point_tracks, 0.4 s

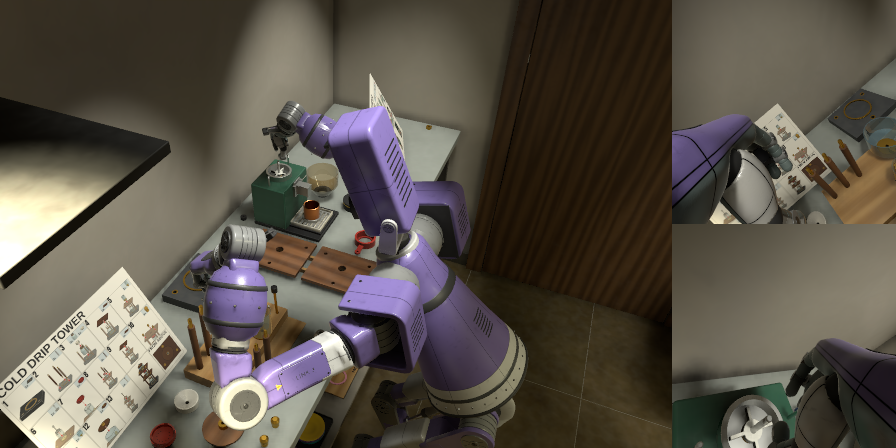R -187 -227 1949, -1 77 64, -37 -59 71, 18, tips 17 24 107, 17 70 108, 7 44 73, -10 41 65. L -256 143 1285, -1 77 64, 85 35 -40, 43, tips 15 -18 124, 24 -75 126, 6 -76 125, -10 -40 66. Base. Camera 1313, 1 -77 -64
0: (276.0, 121.8, 1.872)
1: (279.7, 156.9, 1.935)
2: (276.3, 151.0, 1.962)
3: (0.017, 0.024, 0.107)
4: (0.017, 0.070, 0.108)
5: (0.007, 0.044, 0.073)
6: (-0.010, 0.041, 0.065)
10: (210.0, 247.9, 1.208)
11: (228.1, 294.8, 1.272)
12: (205.9, 283.5, 1.298)
13: (0.015, -0.018, 0.124)
14: (0.024, -0.075, 0.126)
15: (0.006, -0.076, 0.125)
16: (-0.010, -0.040, 0.066)
base: (0.000, 0.000, 0.000)

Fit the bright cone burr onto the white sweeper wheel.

0: (275.8, 122.8, 1.867)
1: (280.0, 158.3, 1.929)
2: (275.8, 151.8, 1.958)
3: (0.016, 0.019, 0.107)
4: (0.017, 0.075, 0.108)
6: (-0.010, 0.040, 0.066)
10: (210.0, 247.9, 1.208)
11: (228.0, 294.7, 1.272)
12: (206.0, 283.5, 1.298)
13: (0.015, -0.019, 0.124)
